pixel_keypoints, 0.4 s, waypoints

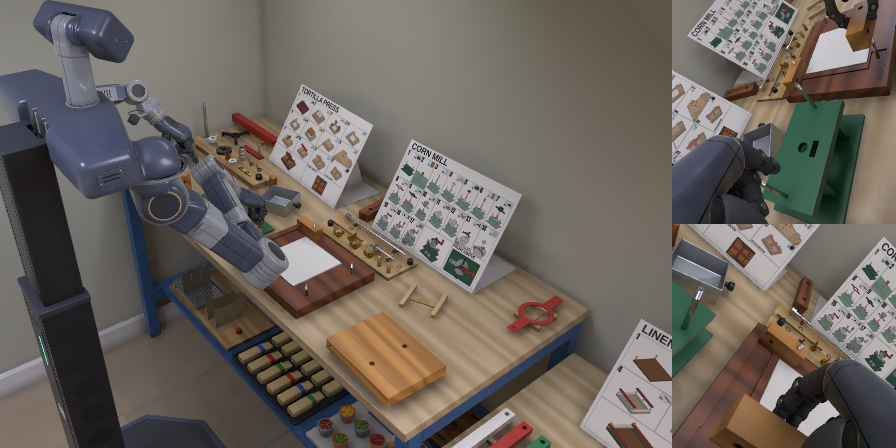R -240 1 1868, -1 84 54, 78 -33 53, 26, tips 15 26 124, 23 66 125, 7 66 125, -10 43 56, -22 42 51. L -473 -192 2058, -1 84 55, -99 -7 10, 71, tips 15 13 123, 15 -103 125, 6 -44 74, -10 -40 66, -22 -39 60. Base. Camera 1172, 1 -84 -54

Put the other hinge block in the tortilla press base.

R410455507407512510416507505t504539482i497478492m498480491r500499500l500500500 L339350500328403500360406500t500500500i500497499m501500501r500500500l501500501 B500500500
